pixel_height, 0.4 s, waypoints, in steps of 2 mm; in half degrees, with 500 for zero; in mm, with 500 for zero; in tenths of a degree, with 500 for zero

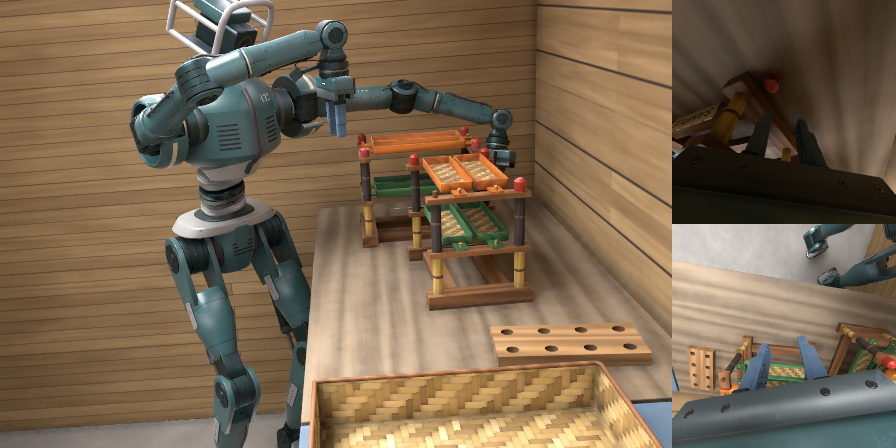R -19 294 1561, 0 100 -1, -37 0 93, 37. L 415 589 1991, -21 94 -28, 79 0 -61, 32. Base. Camera 1478, -2 31 95, 100 8 0

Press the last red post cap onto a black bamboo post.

R336129592502500499500 L483192437496485502500 B500500500
